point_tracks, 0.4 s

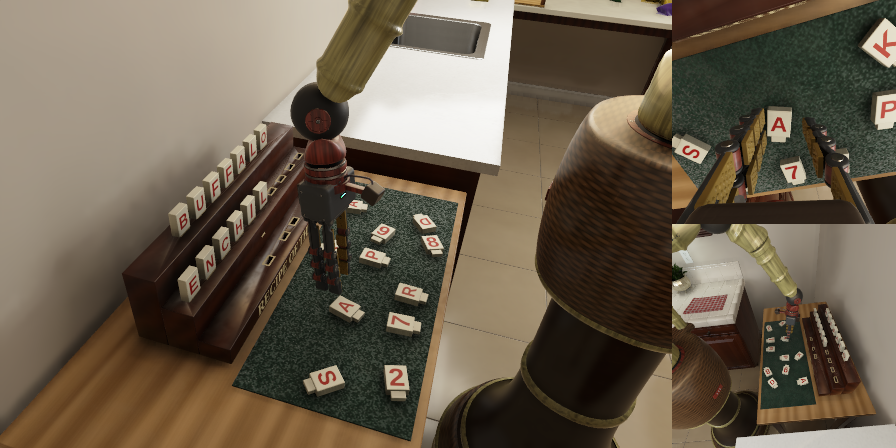R 0 80 844, 8 86 51, 49 -48 73, 42. Camera 645, 5 -80 -60
0: (328.9, 208.5, 0.783)
1: (326.1, 280.9, 0.821)
2: (344.0, 260.8, 0.866)

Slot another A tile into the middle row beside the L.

0: (321.6, 223.7, 0.797)
1: (327.9, 296.4, 0.826)
2: (348.5, 276.2, 0.868)
